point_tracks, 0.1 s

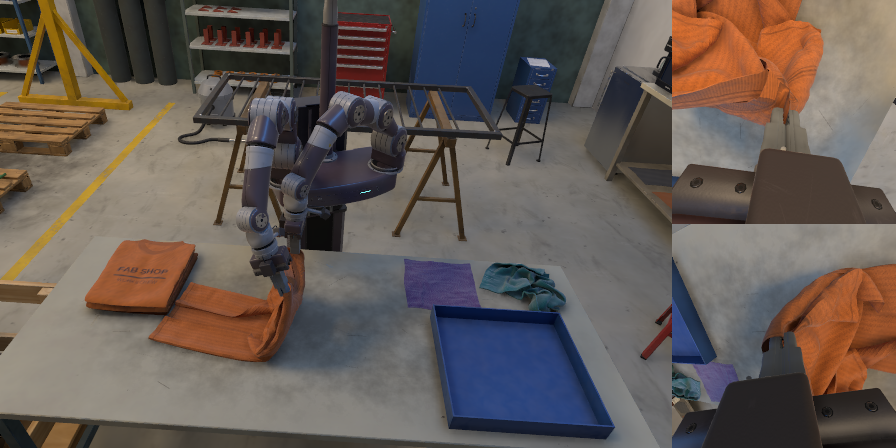R -141 178 1220, 30 85 44, -95 21 24, 2. L -126 76 1390, -6 81 58, 11 -58 81, 4. Base. Camera 1952, 5 -81 -58
0: (266.7, 252.5, 1.167)
1: (286.7, 288.0, 1.217)
2: (279.2, 289.5, 1.222)
10: (294.5, 215.8, 1.320)
11: (295.0, 245.2, 1.400)
12: (293.6, 250.0, 1.381)
base: (0.000, 0.000, 0.000)

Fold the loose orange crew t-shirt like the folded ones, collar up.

0: (278.9, 259.1, 1.181)
1: (298.2, 293.9, 1.231)
2: (289.7, 295.4, 1.237)
10: (303.9, 221.7, 1.334)
11: (303.3, 250.3, 1.415)
12: (302.0, 255.5, 1.394)
